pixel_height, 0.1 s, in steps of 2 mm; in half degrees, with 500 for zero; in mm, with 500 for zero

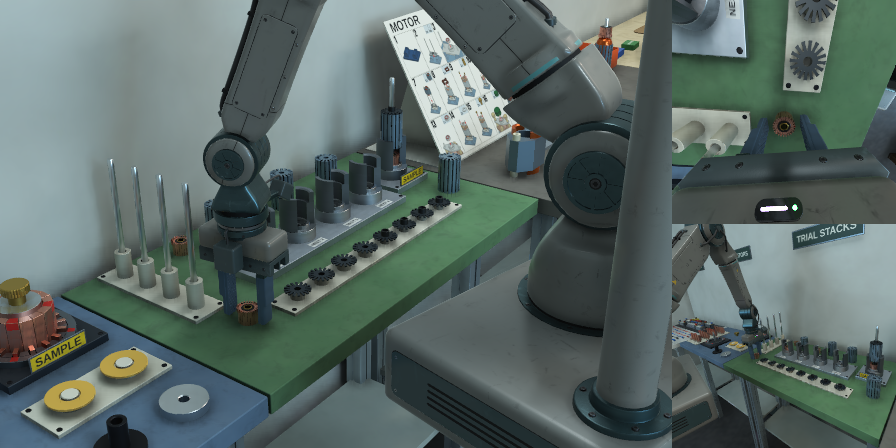R -129 608 1023, 0 100 0, 88 0 -48, 45. Camera 1407, -1 43 90, 100 1 0

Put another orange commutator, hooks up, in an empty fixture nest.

R247308400500500500455
